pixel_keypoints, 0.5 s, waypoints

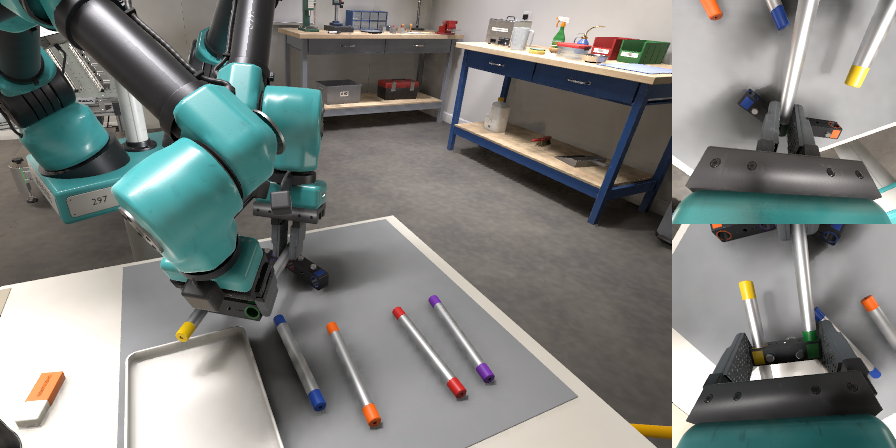R -128 86 511, 6 56 83, 98 14 -16, 80. L -72 35 613, -8 95 29, -98 -13 17, 14. Camera 398, 4 -87 -49

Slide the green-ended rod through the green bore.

R367526500366592499432609502 L452423475441541474454544477
